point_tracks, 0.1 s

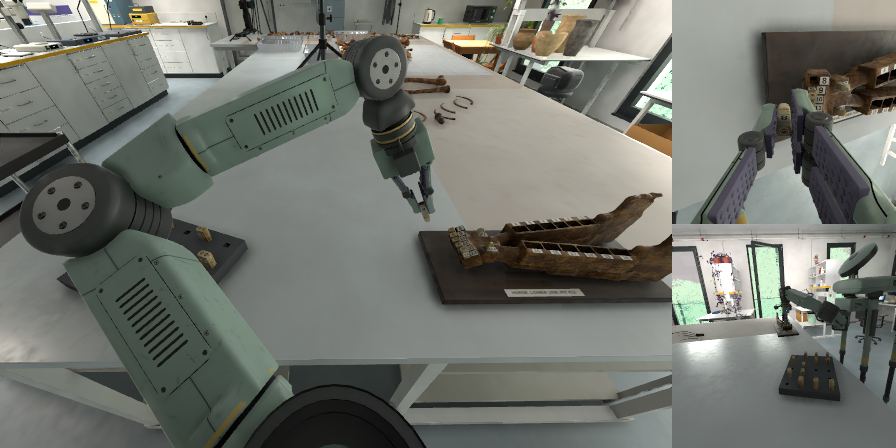R 161 -42 470, 47 65 60, 88 -33 -33, 11. Base. Head -1 43. Camera 451, 0 -73 -68
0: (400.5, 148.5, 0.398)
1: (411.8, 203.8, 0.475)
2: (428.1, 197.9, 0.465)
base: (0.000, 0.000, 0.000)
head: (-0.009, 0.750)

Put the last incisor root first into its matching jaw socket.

0: (421.9, 153.0, 0.410)
1: (432.5, 205.1, 0.486)
2: (446.7, 199.5, 0.477)
